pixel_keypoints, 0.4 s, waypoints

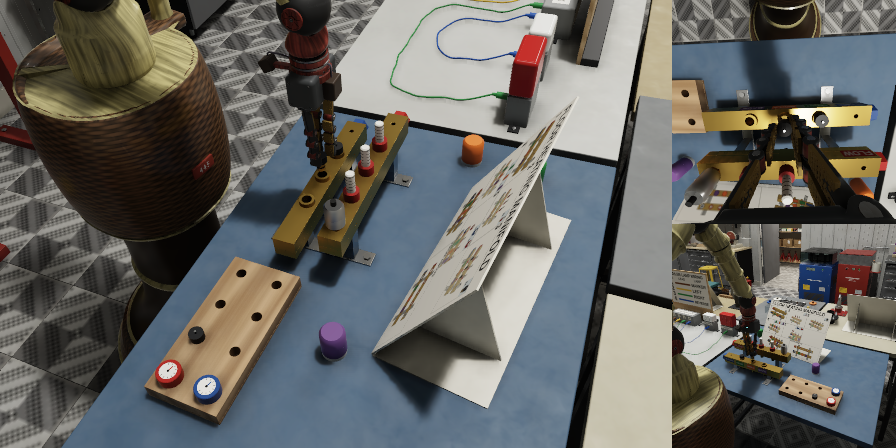R -30 -133 1116, 6 68 73, 39 -69 61, 22. Base. Camera 859, -8 -68 -73

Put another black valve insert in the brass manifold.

R478311504481398510485388498 B500500500
